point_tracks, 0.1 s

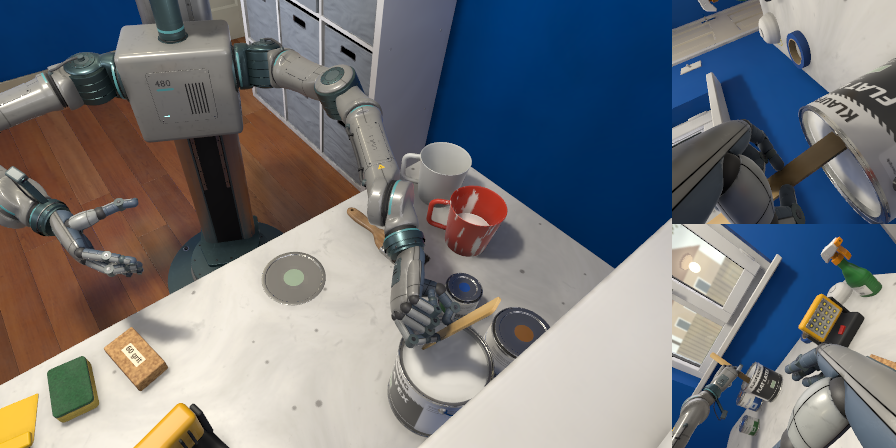R -347 15 749, 97 -16 17, 22 88 -43, 93, tips 15 -10 122, 21 103 119, 5 105 123, -13 105 120, -28 102 98. L 167 164 660, 75 65 -12, 61 -63 48, 3, tips 17 -30 104, 18 -64 105, 7 -33 70, -7 -29 64, -17 -31 57. Camera 815, 2 -66 -75
0: (53.3, 244.2, 0.729)
1: (129.1, 203.2, 0.773)
2: (130.8, 262.6, 0.725)
3: (0.015, -0.010, 0.122)
4: (0.021, 0.103, 0.119)
5: (0.005, 0.105, 0.123)
6: (-0.013, 0.105, 0.120)
7: (-0.028, 0.102, 0.098)
10: (385.2, 279.7, 0.674)
11: (450.8, 327.2, 0.665)
12: (443.2, 338.9, 0.654)
13: (0.017, -0.030, 0.104)
14: (0.018, -0.064, 0.105)
15: (0.007, -0.033, 0.070)
16: (-0.007, -0.029, 0.064)
17: (-0.017, -0.031, 0.057)

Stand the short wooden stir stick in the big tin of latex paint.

0: (53.2, 244.0, 0.729)
1: (129.0, 203.1, 0.773)
2: (130.7, 262.5, 0.725)
4: (0.021, 0.104, 0.119)
5: (0.004, 0.105, 0.124)
10: (384.7, 285.7, 0.684)
11: (448.4, 333.6, 0.676)
12: (441.8, 343.6, 0.667)
13: (0.016, -0.033, 0.102)
14: (0.019, -0.057, 0.102)
15: (0.007, -0.032, 0.071)
16: (-0.008, -0.029, 0.063)
17: (-0.016, -0.031, 0.058)
